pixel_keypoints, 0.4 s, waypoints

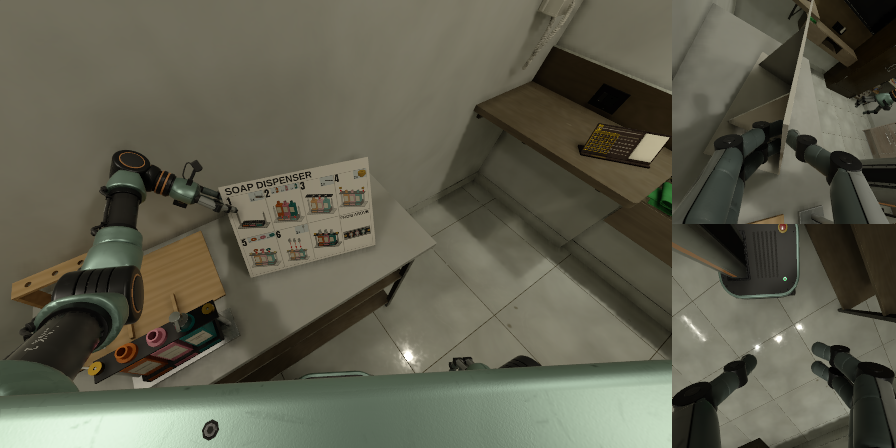R 299 391 614, 0 56 83, -5 -83 56, 60, tips 0 -39 145, 12 38 146, -12 38 146. L -288 -44 719, 79 33 51, 40 35 -85, 0, tips 0 9 145, 12 -5 146, -12 -7 147. Base. Camera 1580, 0 -56 -83

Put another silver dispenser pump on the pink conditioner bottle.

R649743499631780496619715503t500499500i500501500m500501500 L345456487394481491393478491t500489495i500507497m500511496 B500500500
